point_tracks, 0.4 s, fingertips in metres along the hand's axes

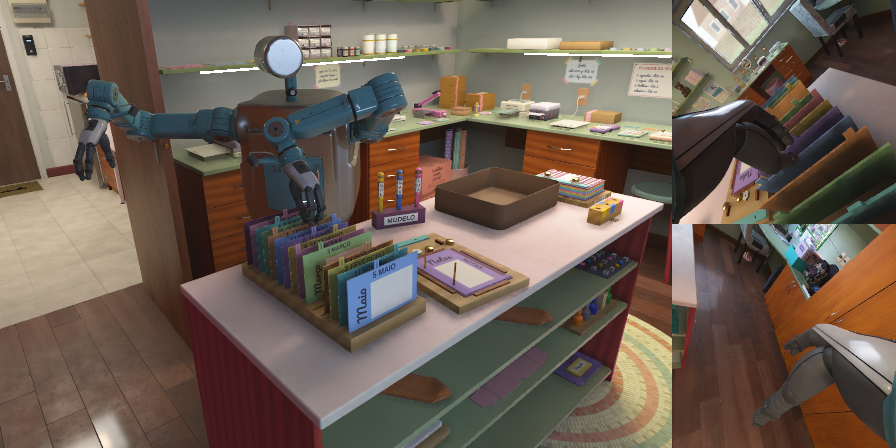R -659 -152 1302, 2 92 38, -17 38 -91, 96, tips 15 -12 123, 21 106 124, 4 106 125. L -66 -14 1117, 10 95 29, -62 -16 76, 13, tips 15 -33 124, 21 -60 125, 4 -61 125. Base. Camera 1385, -3 -92 -38
0: (89.0, 125.3, 1.256)
1: (111.3, 163.1, 1.355)
2: (85.1, 174.5, 1.249)
3 thumb: (0.015, -0.012, 0.123)
4 index: (0.021, 0.106, 0.124)
5 middle: (0.004, 0.106, 0.125)
10: (301.2, 167.5, 1.082)
11: (303.5, 215.9, 1.130)
12: (311.5, 218.0, 1.104)
13 thumb: (0.015, -0.033, 0.124)
14 index: (0.021, -0.060, 0.125)
15 middle: (0.004, -0.061, 0.125)
base: (0.000, 0.000, 0.000)

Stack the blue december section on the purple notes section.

0: (89.1, 125.2, 1.256)
1: (111.3, 163.0, 1.355)
2: (85.2, 174.4, 1.249)
10: (302.2, 183.7, 1.096)
11: (304.5, 230.8, 1.143)
12: (312.5, 233.3, 1.118)
base: (0.000, 0.000, -0.001)
